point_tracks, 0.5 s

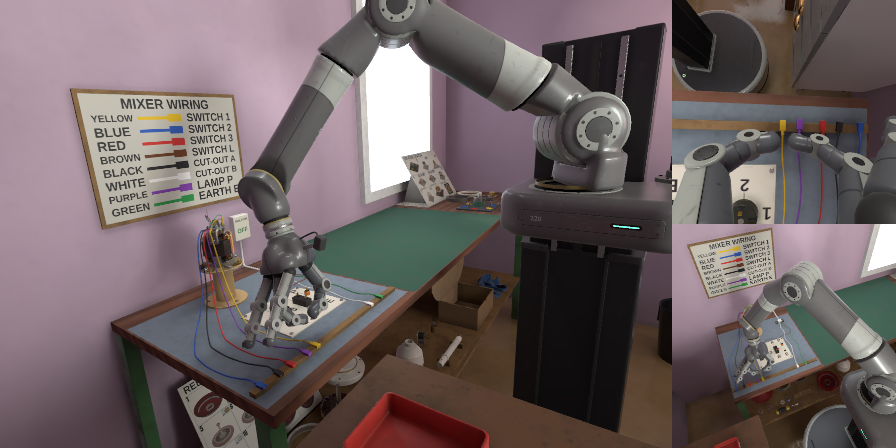R -53 188 733, 32 95 -3, -61 19 -77, 8, tips 0 -16 157, 30 124 157, 0 15 160, -30 124 157. Base. Camera 424, -7 -97 -25
0: (288.9, 260.8, 0.736)
1: (313.0, 315.8, 0.743)
2: (303.5, 321.2, 0.722)
3: (0.000, -0.016, 0.157)
4: (0.030, 0.124, 0.157)
5: (0.000, 0.015, 0.160)
6: (-0.030, 0.124, 0.157)
base: (0.000, 0.000, 0.000)

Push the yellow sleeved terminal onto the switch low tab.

0: (289.4, 265.3, 0.735)
1: (313.9, 320.3, 0.741)
2: (304.4, 325.9, 0.720)
4: (0.030, 0.124, 0.158)
6: (-0.030, 0.124, 0.158)
